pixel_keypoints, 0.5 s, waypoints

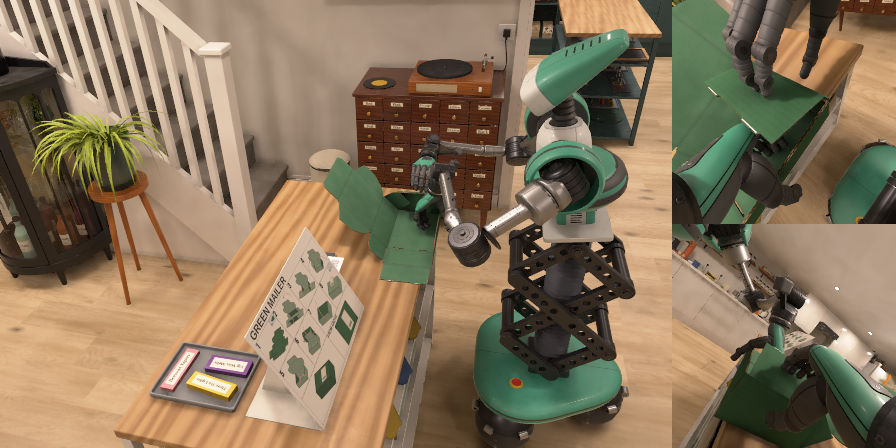R 315 -115 1957, -14 98 -10, -27 -14 -95, 64, tips 15 7 125, 21 86 125, 4 87 125, -13 87 121, -27 89 109. L 341 -3 1893, 38 85 36, 72 -3 -69, 57, tips 15 -10 124, 21 -83 125, 4 -82 125, -13 -84 122, -28 -85 110. Base. Camera 1884, -6 -83 -55

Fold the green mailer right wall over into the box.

R590402505587455493585441494t500500500i500500500m500498500r500500500l500501500 L586460495610502498588502503t500500500i500493500m499494502r500500500l500500500 B500500500
